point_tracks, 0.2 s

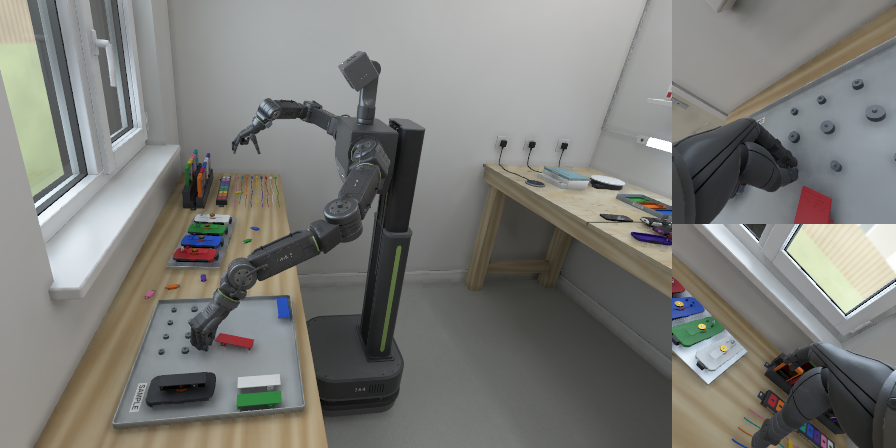R -376 -305 1658, -8 90 42, -98 0 -19, 81, tips 13 -11 103, 20 90 104, 5 89 105, -8 34 55, -18 33 50. L -324 295 977, -8 91 41, 77 -21 60, 2, tips 13 -30 105, 20 -42 106, 5 -47 106, -8 -34 55, -18 -32 49. Base. Camera 1525, 8 -91 -42
0: (245.3, 121.6, 1.607)
1: (257.8, 150.9, 1.667)
2: (233.3, 150.0, 1.648)
3: (0.013, -0.011, 0.103)
4: (0.020, 0.090, 0.104)
5: (0.005, 0.089, 0.105)
6: (-0.008, 0.034, 0.055)
7: (-0.018, 0.033, 0.050)
10: (201.6, 302.1, 0.927)
11: (208.8, 340.3, 0.983)
12: (200.3, 343.7, 0.970)
13: (0.013, -0.030, 0.105)
14: (0.020, -0.042, 0.106)
15: (0.005, -0.047, 0.106)
16: (-0.008, -0.034, 0.055)
17: (-0.018, -0.032, 0.049)
base: (0.000, 0.000, 0.000)

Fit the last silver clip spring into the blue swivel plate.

0: (245.3, 121.6, 1.607)
1: (257.8, 150.9, 1.667)
2: (233.4, 150.0, 1.648)
10: (201.5, 302.0, 0.927)
11: (208.4, 340.3, 0.982)
12: (200.5, 343.5, 0.970)
13: (0.013, -0.036, 0.102)
14: (0.019, -0.041, 0.104)
15: (0.005, -0.043, 0.103)
16: (-0.008, -0.034, 0.053)
17: (-0.017, -0.033, 0.048)
